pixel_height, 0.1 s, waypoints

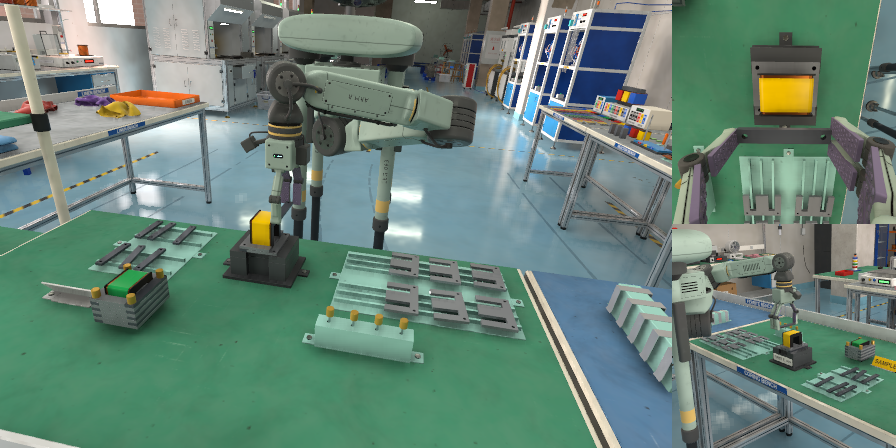R -88 318 752, -1 100 0, 18 0 98, 95. Base. Camera 466, 2 42 91, 100 -6 0

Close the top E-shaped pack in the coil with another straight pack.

R291213140500509499490 B499500500
